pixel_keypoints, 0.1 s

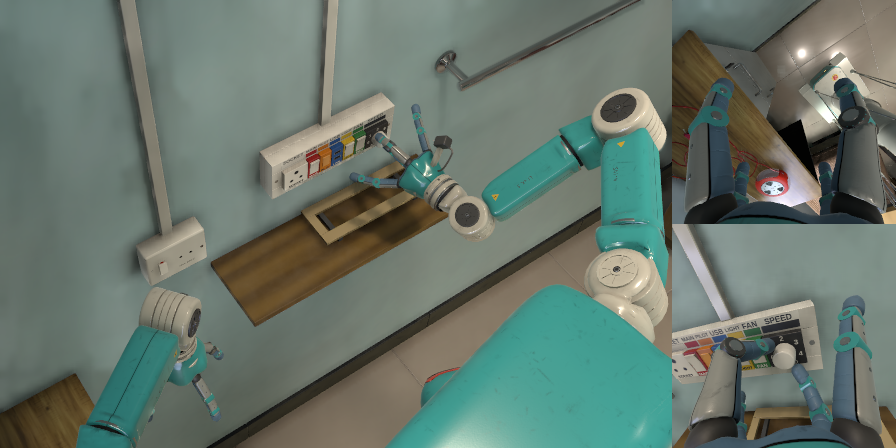R 86 -143 1619, -66 -63 40, 33 23 92, 31, tips 0 -23 122, 81 0 120, 0 22 122, -80 0 120. L -238 250 1432, -5 58 81, 68 -58 45, 126, tips 0 73 123, 73 0 123, 0 -73 123, -73 0 123. Base. Camera 1431, 5 -58 -81

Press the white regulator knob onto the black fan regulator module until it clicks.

R594451492546376494555391496t500498500i511500492m500503501r487500491 L341683500
